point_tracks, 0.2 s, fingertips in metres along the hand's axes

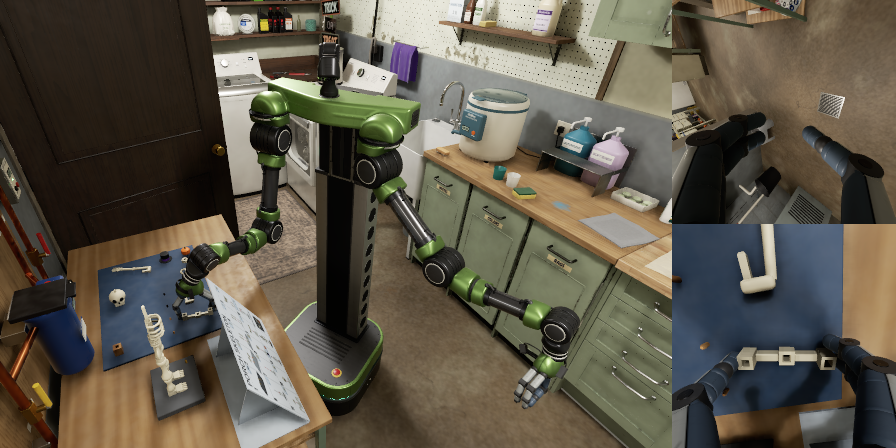R -503 313 1385, -1 83 56, 91 -23 35, 94, tips 0 -56 146, 12 50 148, -12 60 146. L 518 479 1044, -47 88 7, 72 34 61, 40, tips 0 29 146, 12 -28 147, -12 -28 147. Base. Camera 1069, 2 -83 -55
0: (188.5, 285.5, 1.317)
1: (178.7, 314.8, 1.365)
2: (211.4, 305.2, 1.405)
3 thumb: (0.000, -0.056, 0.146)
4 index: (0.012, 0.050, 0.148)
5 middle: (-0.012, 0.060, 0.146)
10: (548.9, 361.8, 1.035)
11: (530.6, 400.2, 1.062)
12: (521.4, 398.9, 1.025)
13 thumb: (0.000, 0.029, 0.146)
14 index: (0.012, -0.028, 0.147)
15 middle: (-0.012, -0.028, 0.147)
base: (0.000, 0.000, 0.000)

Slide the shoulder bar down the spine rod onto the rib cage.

0: (187.8, 283.8, 1.313)
1: (180.7, 312.6, 1.364)
2: (208.5, 304.4, 1.397)
3 thumb: (0.000, -0.043, 0.146)
4 index: (0.012, 0.046, 0.148)
5 middle: (-0.012, 0.042, 0.148)
10: (548.9, 361.9, 1.035)
11: (530.7, 400.2, 1.062)
12: (521.4, 398.9, 1.025)
13 thumb: (0.000, 0.028, 0.146)
15 middle: (-0.012, -0.027, 0.147)
